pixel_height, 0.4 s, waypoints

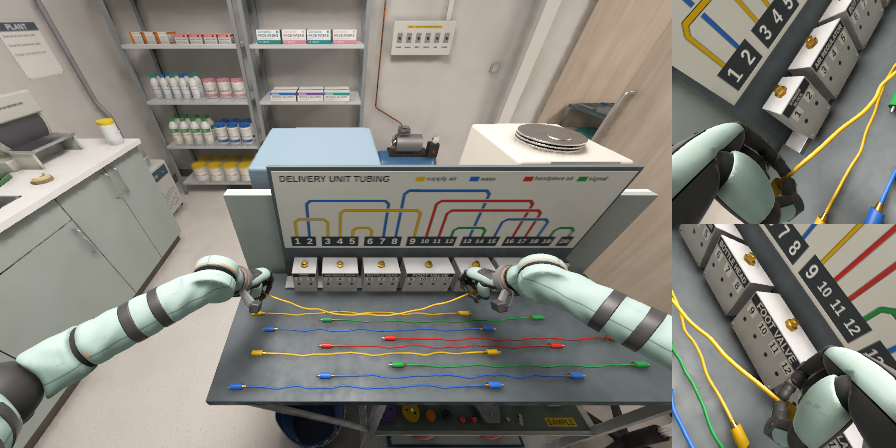R 339 547 376, 0 100 0, -32 0 95, 0, tips 15 31 90, 16 45 91, 5 38 53. L -182 548 375, 0 100 0, -33 -1 -94, 0, tips 15 -31 90, 16 -44 92, 6 -38 53. Base. Head 0 38. Camera 642, 0 64 77, 100 0 0

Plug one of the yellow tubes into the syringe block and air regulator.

R433295082500453500500t501504498i501496497m500500501 L277296082500552500500t501494498i501505497m500500501 B500500500 E500499
